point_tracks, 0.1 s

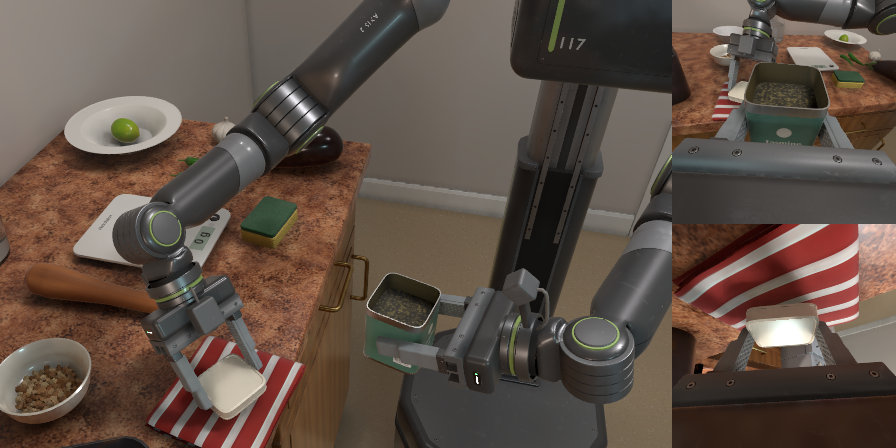R -136 195 805, 41 88 21, 68 -46 57, 71. L 75 113 730, -86 -9 51, 47 -56 69, 68. Camera 705, 1 -78 -63
0: (182.8, 296.3, 0.780)
1: (198.0, 400.6, 0.779)
2: (254.5, 357.3, 0.831)
10: (505.5, 341.5, 0.669)
11: (415.7, 297.8, 0.760)
12: (385.3, 348.8, 0.700)

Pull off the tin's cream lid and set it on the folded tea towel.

0: (183.8, 299.7, 0.783)
1: (203.8, 399.7, 0.787)
2: (250.7, 363.6, 0.830)
10: (505.5, 341.5, 0.669)
11: (413.7, 300.9, 0.756)
12: (387.4, 345.0, 0.703)
